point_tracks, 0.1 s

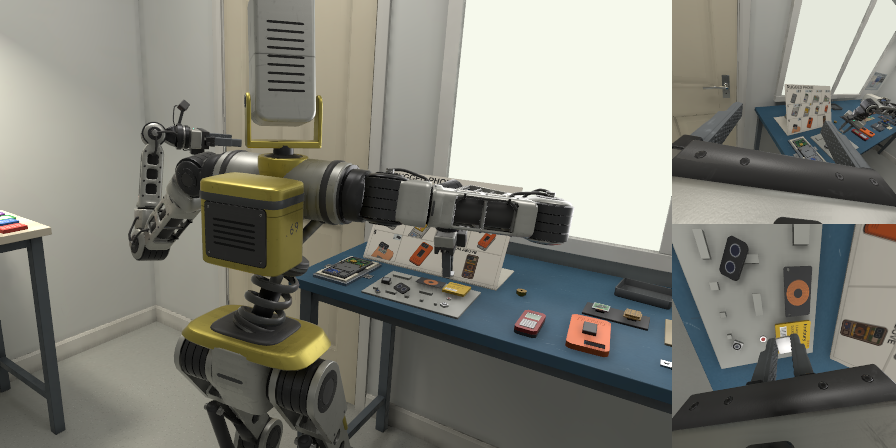R 287 116 1247, 9 90 43, 37 -43 82, 19. L -294 -237 1374, 90 0 43, 41 26 -87, 110. Base. Camera 500, 4 -97 -26
0: (447.1, 226.5, 1.196)
1: (445.2, 272.3, 1.231)
2: (448.0, 264.5, 1.263)
10: (187.2, 136.3, 1.322)
11: (236.5, 142.1, 1.317)
12: (226.1, 136.8, 1.430)
base: (0.000, 0.000, 0.000)

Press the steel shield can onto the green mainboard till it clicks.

0: (425.6, 223.7, 1.226)
1: (425.4, 263.2, 1.285)
2: (427.4, 258.6, 1.300)
10: (187.2, 136.3, 1.323)
11: (236.4, 142.0, 1.317)
12: (226.1, 136.8, 1.431)
